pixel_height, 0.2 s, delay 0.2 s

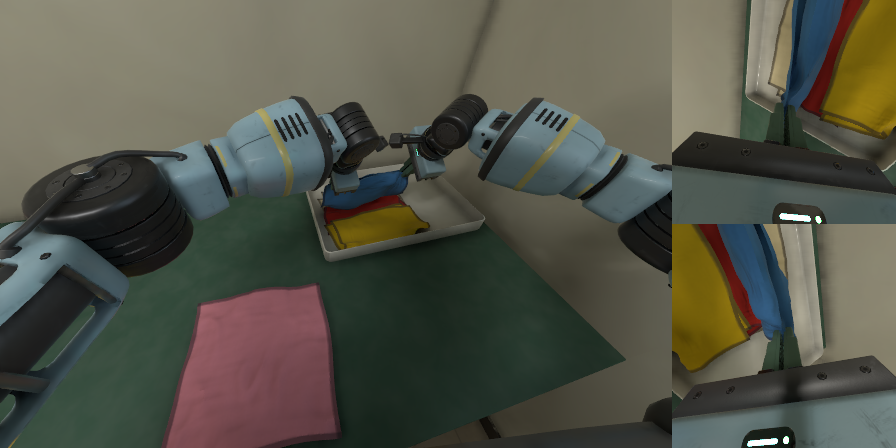R 185 330 527, -16 82 55, -20 -57 80, 2. L -4 332 474, -14 83 53, 22 55 -80, 4. Base. Head -5 45. Camera 447, 0 71 71, 100 0 0

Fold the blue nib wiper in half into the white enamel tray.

R407179102494500498499 L336193099495500499499 B500500500
